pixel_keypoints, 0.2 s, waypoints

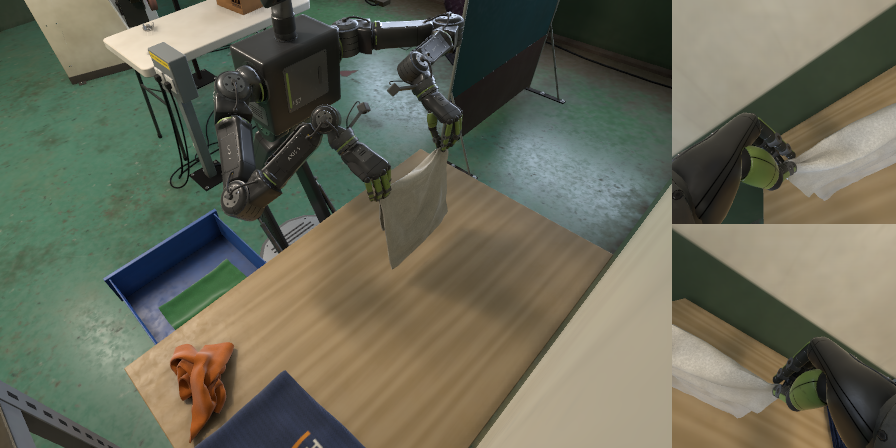R 117 -81 1024, 32 71 63, 64 33 -69, 0, tips 15 37 125, 22 51 126, 3 49 124, -13 47 122, -27 49 109. L 292 -213 1126, 16 83 53, -65 -32 69, 0, tips 17 -35 124, 22 -51 126, 2 -49 125, -12 -47 122, -28 -49 110. Base. Camera 1849, -5 -65 -76

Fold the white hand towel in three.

R532388501542446500548449500t504536482i497479490m502493496r500500500l500500500 L604315500601379500607381500t502467484i496522489m503509495l500500500 B449500499
